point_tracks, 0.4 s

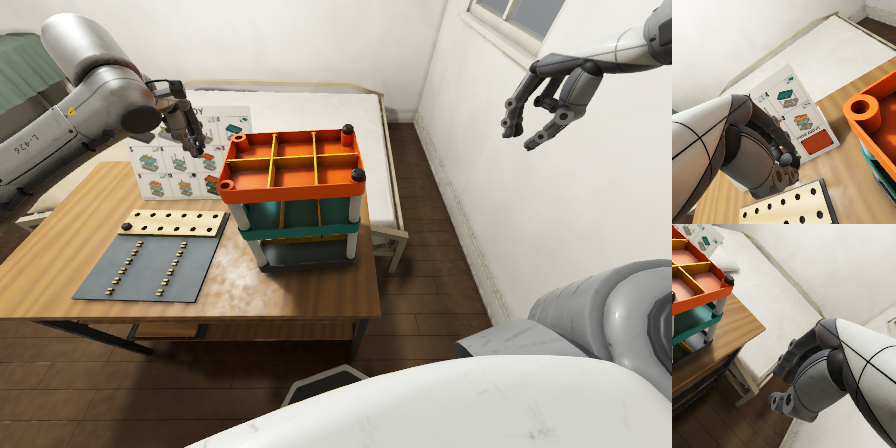R 291 -139 372, -1 61 79, -28 -76 59, 19, tips 16 33 134, 26 68 135, 6 68 136, -10 43 71. L -323 -177 550, 0 63 78, 13 77 -62, 16, tips 16 -34 134, 25 -67 135, 7 -66 135, -11 -47 60. Base. Head -17 52. Camera 626, 0 -62 -79
0: (587.8, 38.9, 0.277)
1: (532.5, 140.3, 0.360)
2: (513.7, 126.7, 0.383)
3: (0.016, 0.033, 0.134)
4: (0.026, 0.068, 0.135)
5: (0.006, 0.068, 0.136)
6: (-0.010, 0.043, 0.071)
10: (165.4, 90.6, 0.457)
11: (192.3, 150.6, 0.539)
12: (196.0, 141.5, 0.562)
13: (0.016, -0.034, 0.134)
14: (0.025, -0.067, 0.135)
15: (0.007, -0.066, 0.135)
16: (-0.011, -0.047, 0.060)
base: (0.000, 0.000, 0.000)
head: (-0.301, 0.901)

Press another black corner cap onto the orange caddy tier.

0: (588.0, 39.0, 0.277)
1: (532.6, 140.3, 0.360)
2: (513.8, 126.8, 0.383)
10: (195.7, 50.5, 0.413)
11: (219.9, 120.9, 0.498)
12: (222.0, 116.0, 0.512)
13: (0.019, -0.071, 0.117)
14: (0.022, -0.046, 0.127)
15: (0.006, -0.048, 0.126)
